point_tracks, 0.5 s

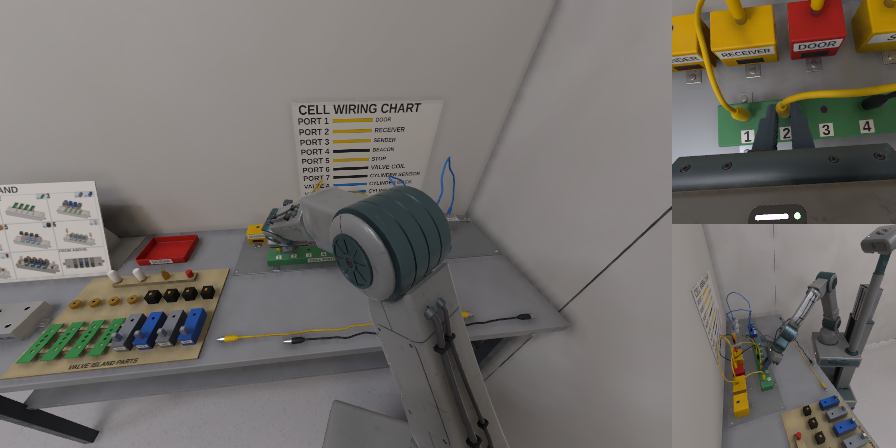R -144 69 746, -5 29 96, 100 -6 7, 13. Base. Head 14 37. Camera 579, 0 -79 -61
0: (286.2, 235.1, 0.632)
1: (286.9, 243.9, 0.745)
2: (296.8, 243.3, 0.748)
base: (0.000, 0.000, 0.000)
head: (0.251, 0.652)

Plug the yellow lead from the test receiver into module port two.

0: (286.9, 238.5, 0.640)
1: (289.4, 246.6, 0.754)
2: (295.4, 246.2, 0.755)
head: (0.250, 0.653)
